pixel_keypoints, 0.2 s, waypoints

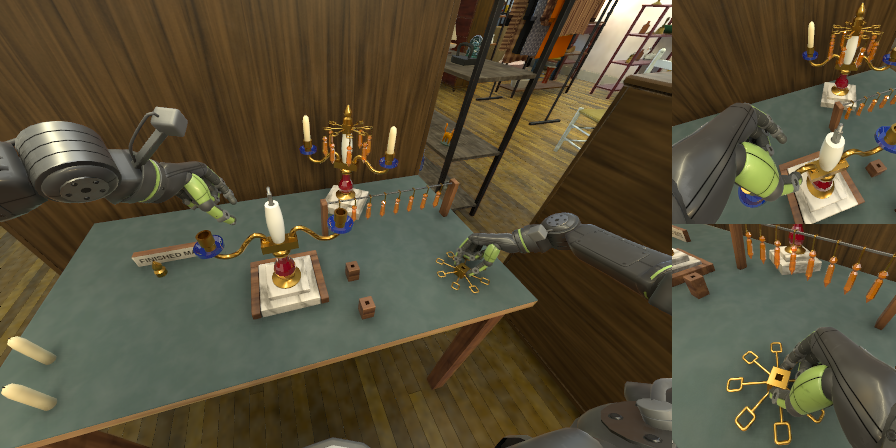R 344 117 685, -44 82 35, -54 -56 63, 9, tips 15 30 125, 15 66 125, 7 44 69, -10 40 61, -21 39 55. L -194 -29 470, 48 56 68, 26 65 -72, 26, tips 15 -18 124, 15 -75 125, 6 -43 74, -10 -40 66, -21 -39 59. Base. Head -15 42. Camera 571, 0 -74 -67

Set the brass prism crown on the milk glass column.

R656509500630567505624560496t501511497i502489497m500500497r500501497l500501498 L335404500394486505395465496t500500500i500500500m500500500r500500500l500500500 B500500500
